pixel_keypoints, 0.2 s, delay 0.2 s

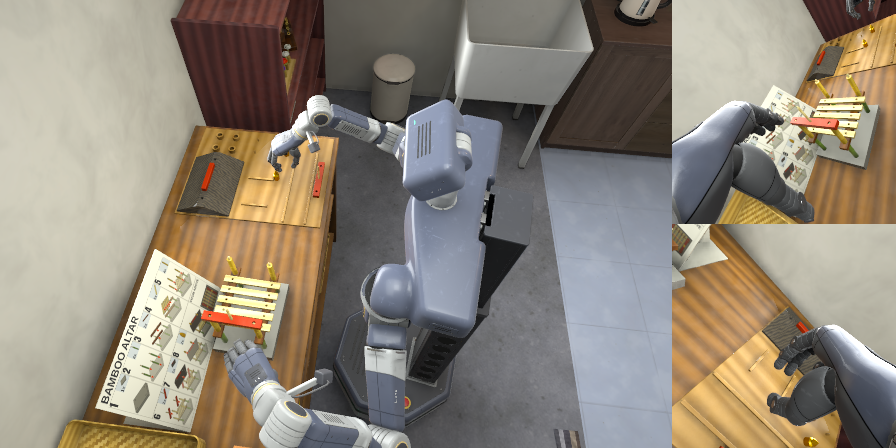R -159 -186 1454, -1 53 84, -99 11 -8, 29, tips 15 25 124, 24 69 126, 6 69 125, -10 40 66, -21 39 59. L -162 306 963, -14 35 93, 56 80 -22, 96, tips 15 12 123, 21 -106 124, 4 -106 125, -13 -107 122, -28 -104 102. Base. Camera 1374, 0 -53 -85

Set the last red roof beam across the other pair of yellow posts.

R466365557475402552461402555t500500500i500500500m500500500r500500500l501500499 L422708500 B500500500
